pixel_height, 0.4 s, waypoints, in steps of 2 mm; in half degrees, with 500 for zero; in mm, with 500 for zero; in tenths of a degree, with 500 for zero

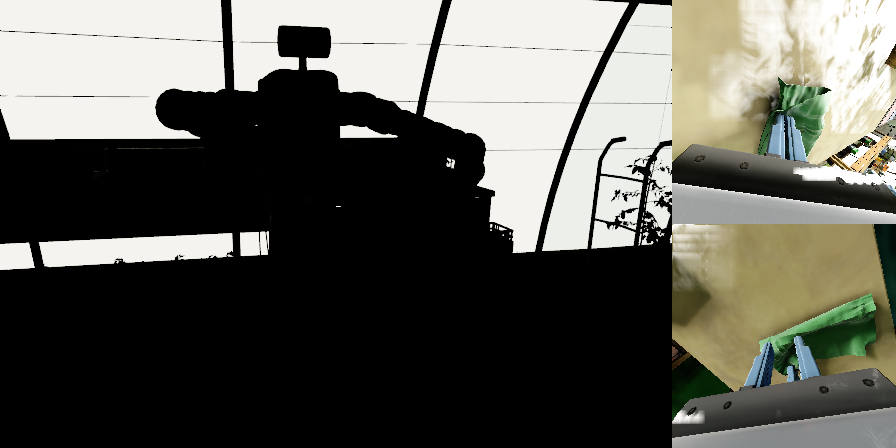R 20 355 1244, 8 96 -26, 11 25 96, 30. L 161 448 1194, -58 81 -13, -79 -59 -18, 2. Base. Camera 1282, 0 23 97, 100 -1 0

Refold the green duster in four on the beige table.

R366244454478529515497 L394284417500500500498 B500500500
